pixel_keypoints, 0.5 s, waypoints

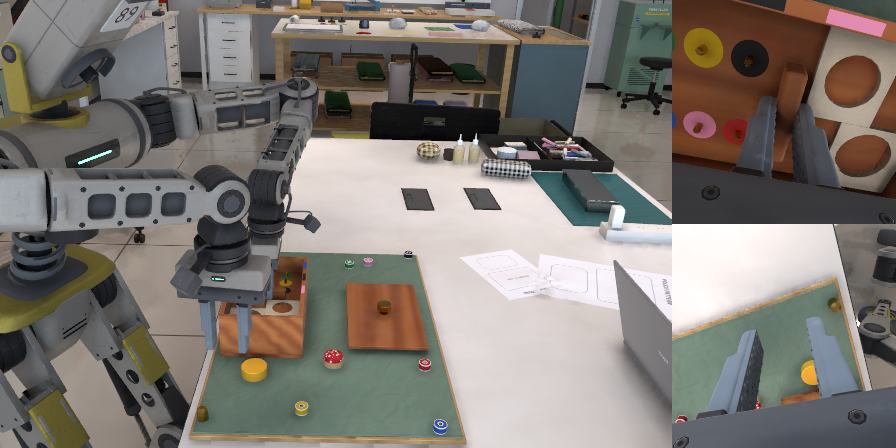R -145 155 842, -3 91 41, -99 -8 11, 34. L -130 125 1203, -3 91 41, 1 41 -91, 14. Base. Camera 693, 3 -91 -41

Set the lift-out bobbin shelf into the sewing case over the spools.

R387553501411674500372669500 L429511500430605496432588504
